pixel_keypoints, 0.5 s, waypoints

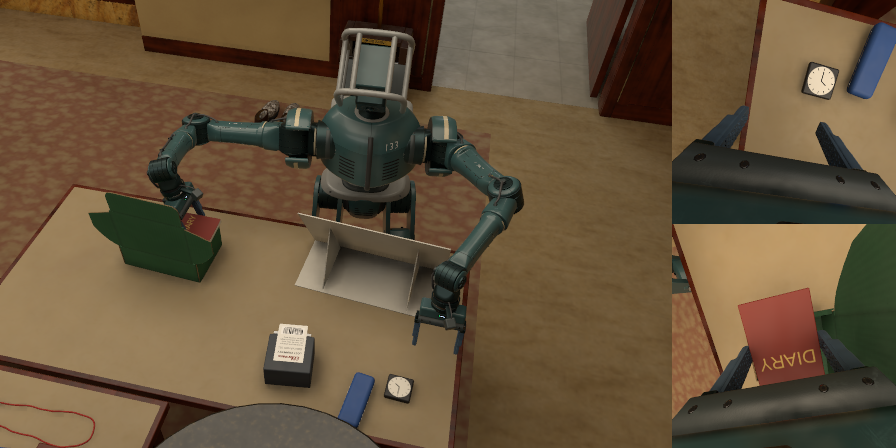R -412 3 1826, 26 71 65, -24 70 -67, 90. L 253 305 1597, -9 86 50, -97 -19 15, 94. Base. Camera 1470, 2 -70 -72

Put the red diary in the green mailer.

R316456516340485513326520517 L606621500 B500500500
